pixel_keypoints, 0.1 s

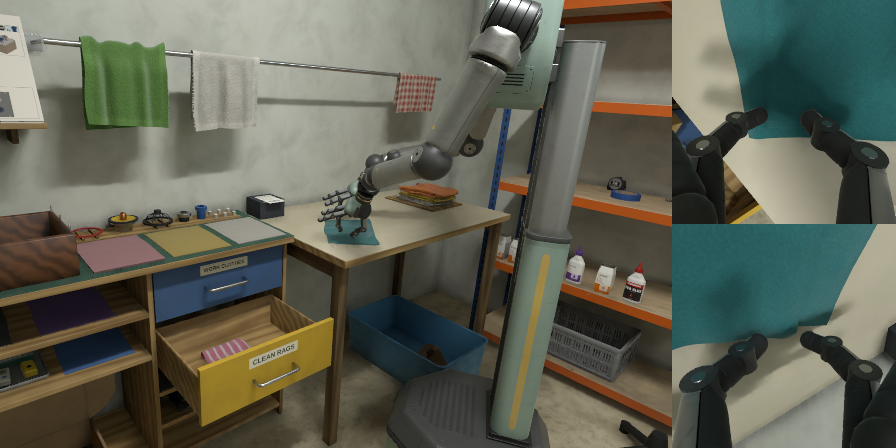R 42 -51 1835, -47 78 41, -86 -31 -41, 28, tips 0 -24 145, 23 102 129, 0 22 147, -23 103 129. L 39 24 1598, -34 73 59, 91 42 1, 28, tips 0 24 145, 23 -103 129, 0 -22 147, -23 -102 129. Base. Camera 1286, 6 -96 -29

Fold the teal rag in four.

R526445504517483505505476502t500500500i500501500m500500500r500500499 L524470504520513504505502504t500501500i500500500m500499500r500499499 B506505504
